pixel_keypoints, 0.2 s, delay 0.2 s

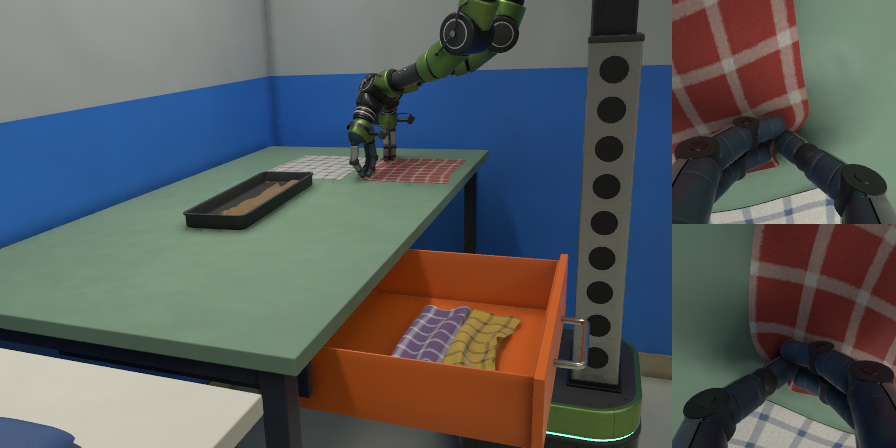R 167 -216 2076, 5 96 28, 4 28 -96, 0, tips 0 1 142, 12 7 145, -12 13 145. L 77 -145 1847, 5 96 28, -66 24 -71, 0, tips 0 2 144, 12 -8 146, -12 -15 145. Base. Camera 1204, -5 -96 -28

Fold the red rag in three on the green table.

R551339500551395501553397497t500508496i500493497m500492497 L525357498524421500528419500t500488493i500513495m500508497 B500500500
